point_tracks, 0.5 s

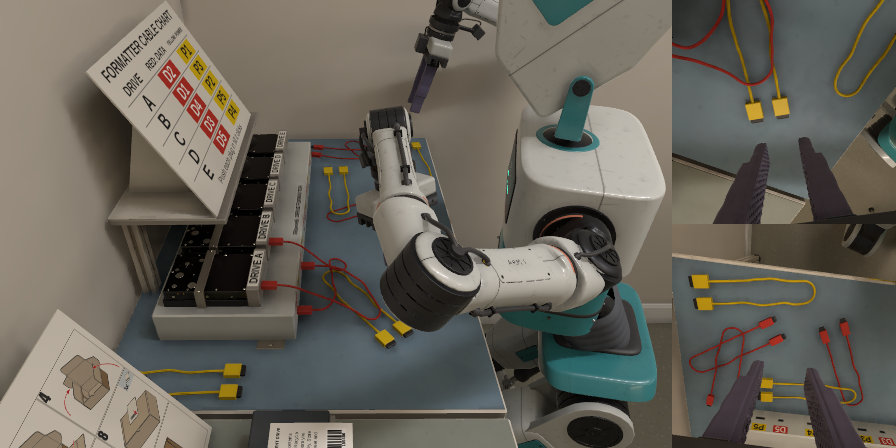R 193 -297 1254, -25 78 58, -3 59 -80, 44. L 120 90 869, 16 90 40, 82 -35 46, 32. Base. Camera 722, -1 -80 -60
0: (431.4, 54.7, 1.185)
1: (412.6, 96.8, 1.280)
2: (415.1, 107.3, 1.229)
10: (397.6, 211.7, 0.821)
11: (417.0, 270.0, 0.881)
12: (393.7, 282.2, 0.857)
base: (0.000, 0.000, 0.000)

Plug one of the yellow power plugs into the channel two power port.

0: (431.5, 54.7, 1.185)
1: (412.7, 96.8, 1.280)
2: (415.1, 107.3, 1.228)
10: (409.2, 257.3, 0.838)
11: (427.5, 311.3, 0.898)
12: (405.1, 324.6, 0.874)
